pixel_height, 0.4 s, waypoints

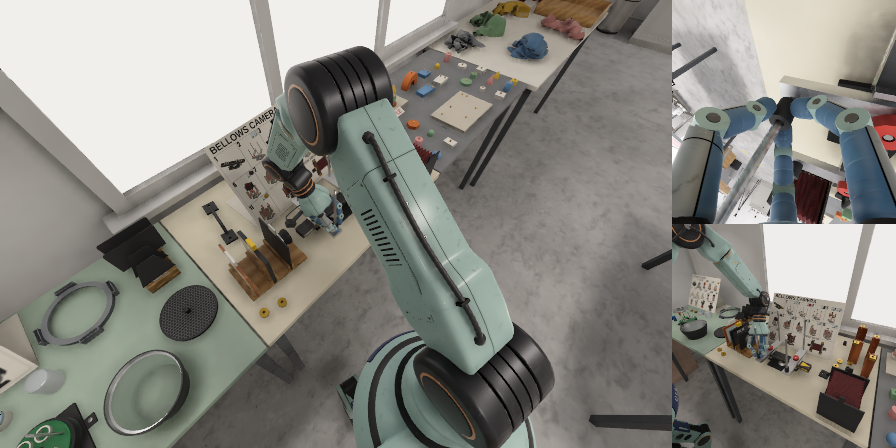R -6 677 458, 48 87 -14, -18 25 95, 16, tips 0 -16 147, 14 7 146, -14 7 147. Base. Camera 771, 0 83 56, 100 0 0

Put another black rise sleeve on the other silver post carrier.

R333225092500500500485t500507496i495495498m509497495
